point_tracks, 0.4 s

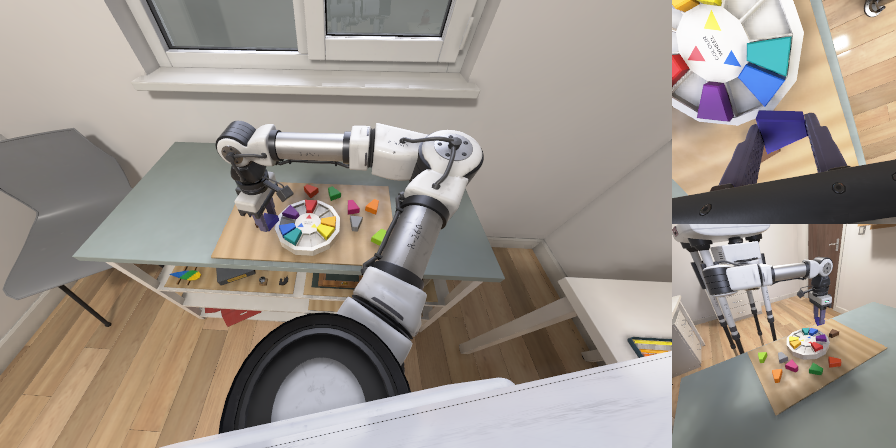R -182 -11 595, -1 62 79, -23 77 -60, 42. Camera 555, 0 -62 -79
0: (254.2, 184.8, 0.501)
1: (271.4, 210.2, 0.614)
2: (261.7, 227.9, 0.577)

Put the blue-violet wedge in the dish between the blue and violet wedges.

0: (263.6, 179.8, 0.512)
1: (270.5, 207.2, 0.621)
2: (278.4, 220.8, 0.592)
